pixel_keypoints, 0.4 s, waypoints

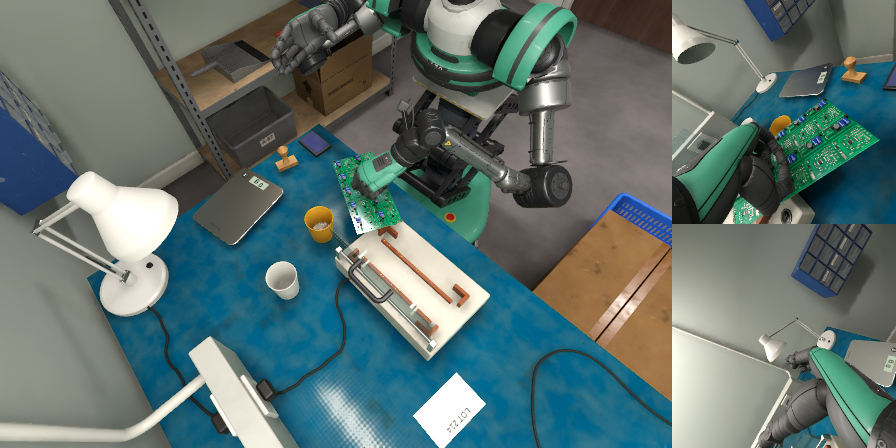R -61 -333 684, 6 80 -60, -95 22 21, 96, tips 15 -12 123, 21 106 124, 4 106 125, -13 107 122, -28 104 102. L 84 -77 867, 2 52 86, 97 -20 9, 0, tips 17 -38 106, 19 -54 107, 7 -45 63, -10 -43 56, -22 -41 51. Camera 831, -9 -52 -85

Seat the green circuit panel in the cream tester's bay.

R467193500 L579484399574524414565535405t503481487i504518487m500501500r500500500l500500500
